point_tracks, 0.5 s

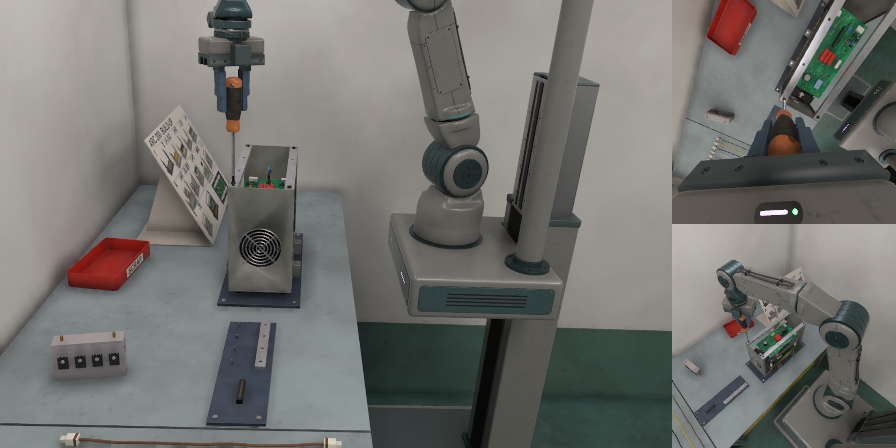R -193 -223 1136, -6 92 38, 81 -18 56, 32. Base. Camera 639, 6 -92 -38
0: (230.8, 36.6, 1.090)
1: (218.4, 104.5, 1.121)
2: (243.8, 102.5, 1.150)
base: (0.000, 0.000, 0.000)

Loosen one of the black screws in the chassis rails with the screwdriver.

0: (231.3, 37.3, 1.090)
1: (231.6, 105.3, 1.126)
2: (232.3, 103.1, 1.144)
